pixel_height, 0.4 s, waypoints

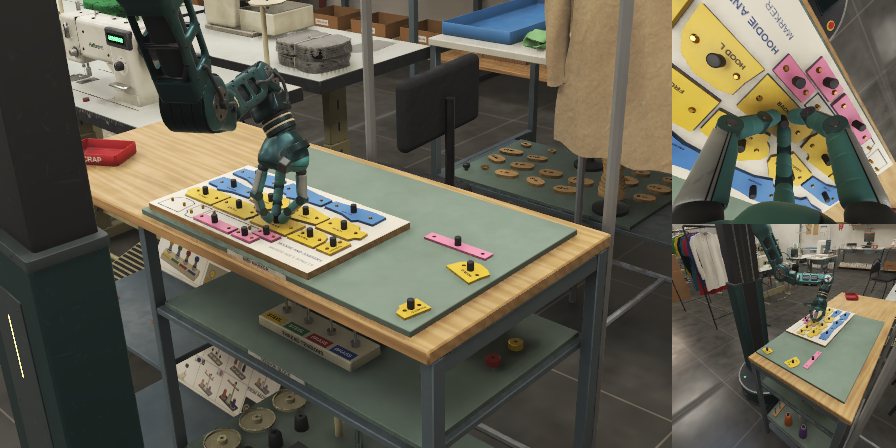R -146 677 1514, -19 98 -11, -88 -12 46, 12, tips 0 -13 151, 13 7 152, -13 8 152. Base. Camera 725, -2 42 91, 100 5 0

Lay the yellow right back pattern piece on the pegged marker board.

R275208059500500500510t500493501i504502500m496502500 B500500500
